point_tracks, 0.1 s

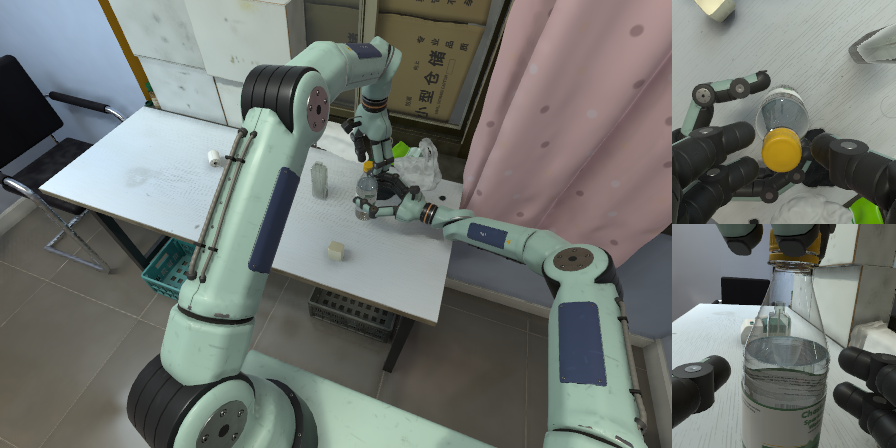R 99 -102 1019, -85 -38 37, 53 -67 52, 81, tips 0 -53 176, 15 51 178, -15 51 178. L 91 -171 941, 0 62 78, -52 -67 53, 41, tips 0 32 177, 15 -31 178, -15 -31 178. Camera 853, 0 -62 -78
0: (404.3, 203.5, 0.975)
1: (359.4, 199.7, 0.993)
2: (375.6, 179.1, 1.046)
3: (0.000, -0.053, 0.176)
4: (0.015, 0.051, 0.178)
5: (-0.015, 0.051, 0.178)
10: (371.2, 125.3, 0.847)
11: (361.5, 155.5, 0.957)
12: (373.9, 168.1, 0.925)
13: (0.000, 0.032, 0.177)
14: (0.015, -0.031, 0.178)
15: (-0.015, -0.031, 0.178)

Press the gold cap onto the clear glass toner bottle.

0: (408.5, 205.1, 0.970)
1: (363.2, 201.3, 0.988)
2: (379.4, 180.4, 1.041)
3: (0.000, -0.054, 0.176)
4: (0.015, 0.052, 0.178)
5: (-0.015, 0.052, 0.178)
10: (371.3, 118.3, 0.827)
11: (360.2, 149.0, 0.940)
12: (375.3, 163.9, 0.902)
13: (0.000, 0.038, 0.177)
14: (0.015, -0.037, 0.178)
15: (-0.015, -0.037, 0.178)
